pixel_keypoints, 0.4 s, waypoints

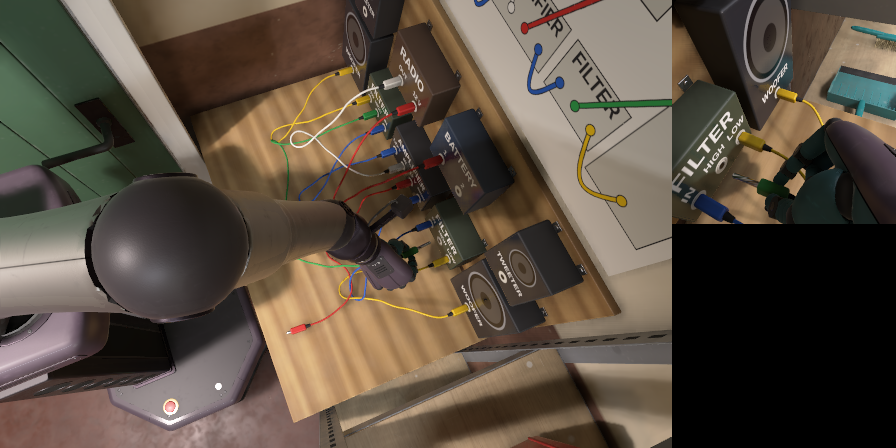R 136 58 804, 38 -18 91, 48 88 -3, 2, tips 16 35 124, 16 58 126, 7 45 63, -10 43 56, -22 42 51. Base. Camera 892, 4 -30 -95

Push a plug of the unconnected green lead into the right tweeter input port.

R553573488567541490572551490t502510497i501490497r500500500l500500500 B500500500
